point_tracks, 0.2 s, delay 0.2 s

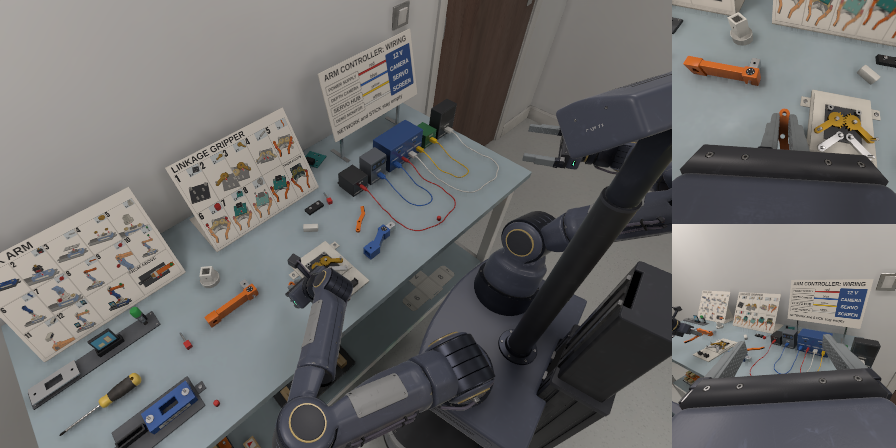R 525 -219 1073, -91 -22 35, 39 -76 52, 110. L -110 168 1078, -46 12 88, 68 -59 44, 13. Base. Camera 1007, -6 -64 -76
0: (580.1, 148.5, 1.031)
1: (526.7, 157.8, 1.039)
2: (533.0, 126.2, 1.107)
10: (312.6, 285.9, 0.972)
11: (298.6, 281.2, 1.085)
12: (289.9, 289.1, 1.070)
base: (0.000, 0.000, 0.000)

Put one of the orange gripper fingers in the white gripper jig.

0: (579.9, 148.3, 1.032)
1: (526.5, 157.7, 1.040)
2: (532.8, 126.1, 1.108)
10: (336.9, 270.2, 1.017)
11: (316.7, 270.9, 1.123)
12: (312.2, 276.1, 1.113)
